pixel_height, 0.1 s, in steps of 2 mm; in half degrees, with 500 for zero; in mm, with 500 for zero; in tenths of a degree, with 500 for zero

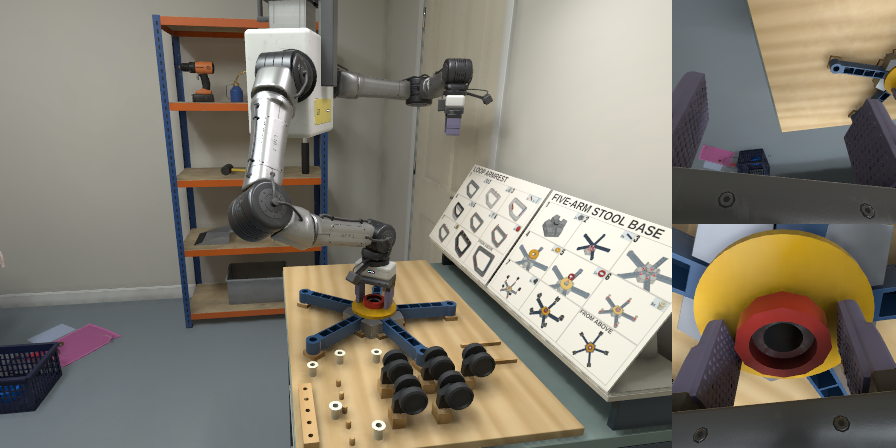R 103 499 974, 0 100 -1, -89 0 45, 66. L 362 94 1327, 0 100 0, -20 0 -98, 94. Base. Camera 1406, 0 29 96, 100 -1 0

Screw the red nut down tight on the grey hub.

R373298453500443500500 L451129656 B500500500
